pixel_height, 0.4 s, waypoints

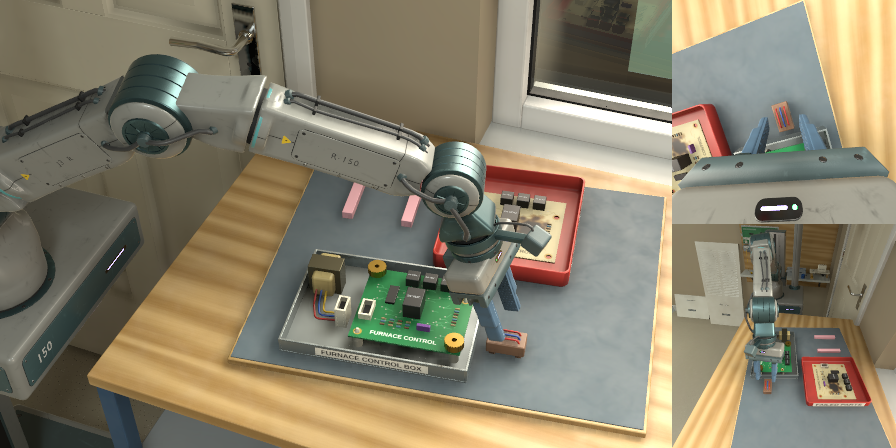R 157 1044 975, 29 95 -8, -46 6 -89, 43. Base. Camera 1122, -3 67 74, 100 5 0

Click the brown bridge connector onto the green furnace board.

R507324061491474498500 B500500500
